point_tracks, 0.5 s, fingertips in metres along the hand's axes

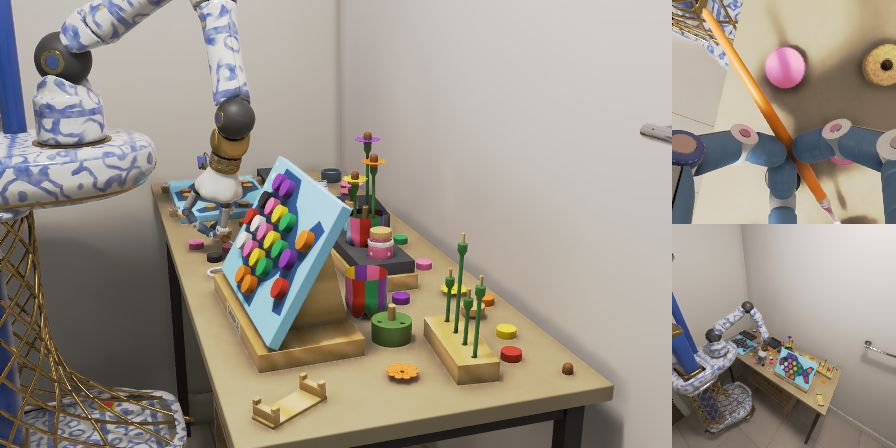R -254 20 1572, -27 86 44, 96 23 14, 3, tips 0 -7 132, 12 8 132, -7 3 132. Base. Camera 535, -1 -95 -30
0: (219.5, 180.1, 1.519)
1: (201.3, 231.8, 1.571)
2: (212.9, 234.5, 1.574)
3 thumb: (0.000, -0.007, 0.132)
4 index: (0.012, 0.008, 0.132)
5 middle: (-0.007, 0.003, 0.132)
base: (0.000, 0.000, 0.000)

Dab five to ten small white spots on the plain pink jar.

0: (221.0, 180.4, 1.519)
1: (203.7, 232.3, 1.571)
2: (213.6, 234.7, 1.573)
3 thumb: (0.000, -0.003, 0.129)
4 index: (0.006, 0.004, 0.128)
5 middle: (-0.002, 0.001, 0.128)
